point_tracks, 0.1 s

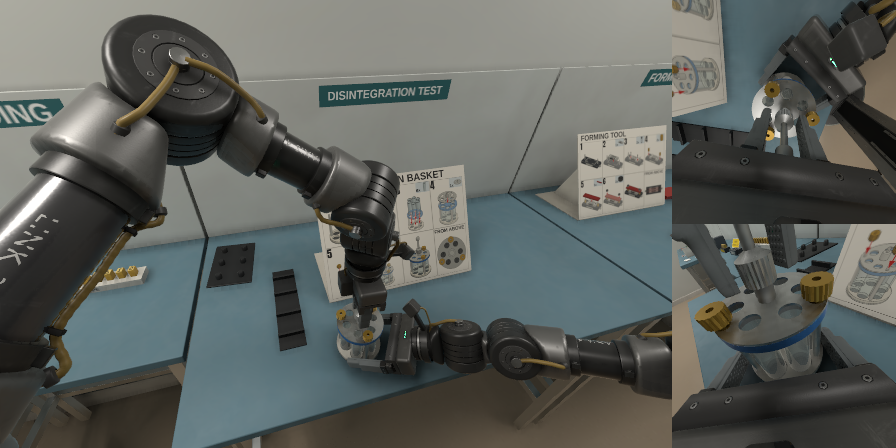R 53 255 609, -88 14 46, 31 -57 77, 95. L 50 177 553, 0 80 59, 20 58 -79, 37. Base. Camera 584, 0 -80 -59
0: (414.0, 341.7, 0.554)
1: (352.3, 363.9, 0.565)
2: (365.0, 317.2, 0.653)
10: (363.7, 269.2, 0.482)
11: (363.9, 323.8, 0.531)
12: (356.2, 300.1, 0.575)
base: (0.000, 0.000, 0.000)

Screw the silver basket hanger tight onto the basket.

0: (414.1, 341.7, 0.554)
1: (353.1, 361.7, 0.568)
2: (364.6, 319.0, 0.649)
10: (363.9, 267.5, 0.480)
11: (364.1, 322.5, 0.529)
12: (356.4, 298.9, 0.573)
